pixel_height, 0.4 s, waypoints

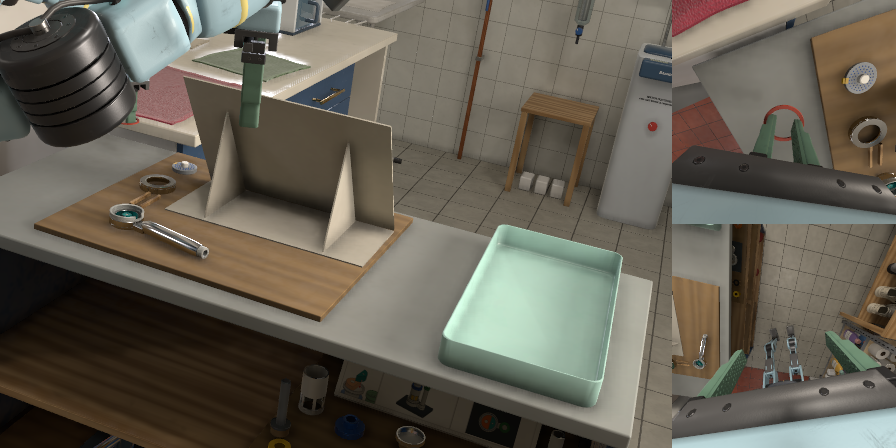R -59 306 1015, 1 100 0, 5 0 -100, 110. L -380 649 1919, 2 100 0, 61 -1 -79, 22. Base. Camera 754, 5 40 91, 99 -13 0

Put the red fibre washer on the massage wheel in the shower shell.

R253101446500500500500 L128115104500500501503 B501500500
